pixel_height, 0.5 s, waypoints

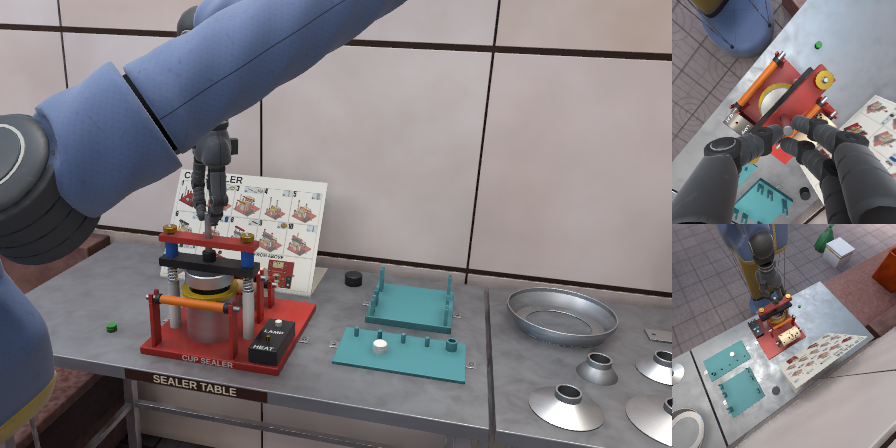R -238 368 1133, -5 100 6, -45 -7 89, 3, tips 0 -13 177, 15 19 179, -15 6 176. Base. Camera 659, 1 32 95, 100 -4 0

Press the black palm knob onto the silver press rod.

R230190329500500500552t500473499i500521499m500531502 B500500500
